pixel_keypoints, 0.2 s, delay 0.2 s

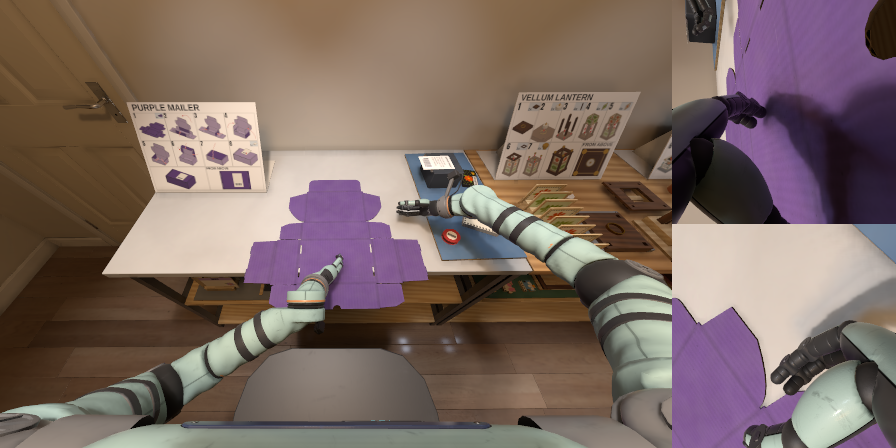R 204 -54 702, -98 -8 19, 16 27 95, 36, tips 13 14 105, 18 62 105, 4 63 105. L -47 145 650, -37 14 92, -74 55 -39, 81, tips 13 31 89, 18 -110 90, 4 -111 91. Base. Head 0 49. Camera 1411, 0 -60 -80

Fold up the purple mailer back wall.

R603477501564466498562478510t500499500i500503500m500502501 L498578504469590503496557503t500500499i500499500m500500500 B500500500
